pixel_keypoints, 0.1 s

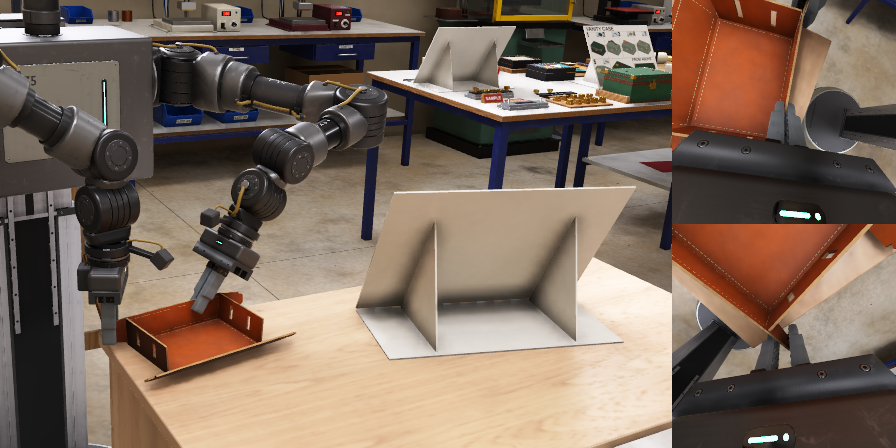R -350 170 1409, -6 95 32, 11 33 -94, 15. L -229 133 1503, -48 87 -10, -65 -28 70, 2. Base. Camera 1514, 6 -94 -32

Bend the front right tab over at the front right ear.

R272555499272656497275668502 L397526500359617499364623502 B500500500
